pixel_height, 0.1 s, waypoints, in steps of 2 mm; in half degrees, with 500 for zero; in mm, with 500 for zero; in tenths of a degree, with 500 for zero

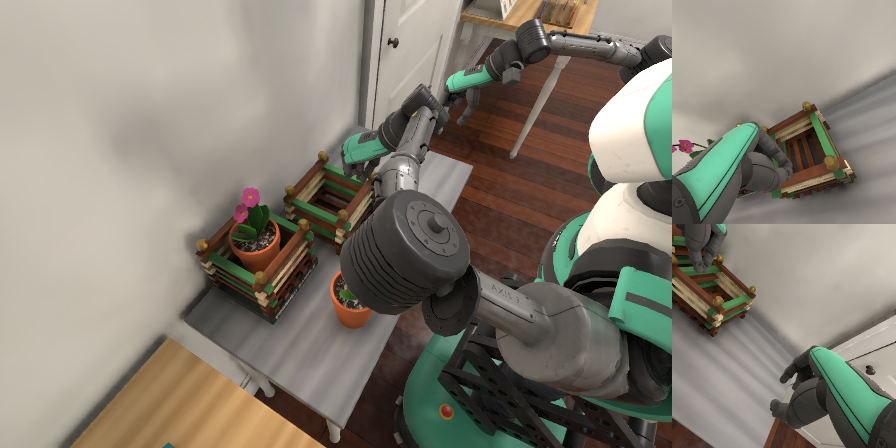R 286 510 728, 0 100 0, -91 0 40, 15, tips 15 26 124, 15 68 126, 6 43 74, -10 40 66, -22 39 60. L 53 528 543, 0 100 0, 94 0 -34, 0, tips 13 -40 125, 17 -49 125, 6 -44 67, -10 -42 59, -22 -40 54. Base. Camera 1514, 0 79 61, 100 0 0

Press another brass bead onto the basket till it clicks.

R451117502500500500501t500500500i500500500m500500500r500501499l500500500 L364169492500490500501t502497500i500498501m500500503r500501502l501501501 B500500500
